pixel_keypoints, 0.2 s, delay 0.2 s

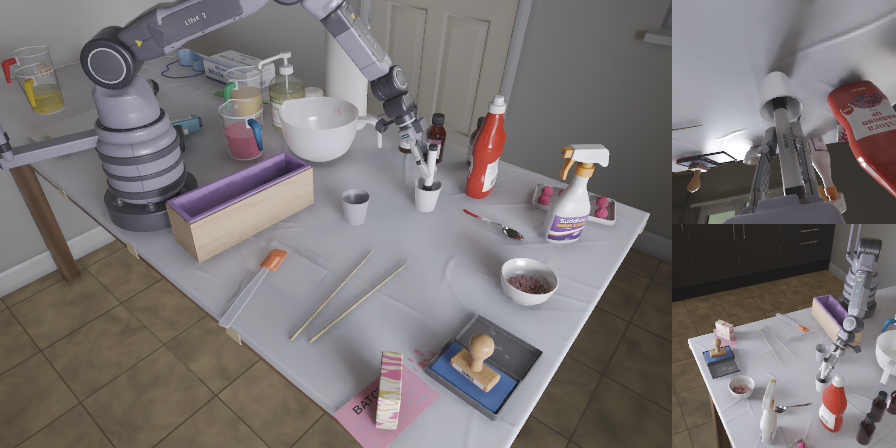R 201 -123 1032, 45 85 28, 56 -52 65, 17. Camera 633, 0 -79 -61

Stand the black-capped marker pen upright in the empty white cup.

R567347505588424510592418500
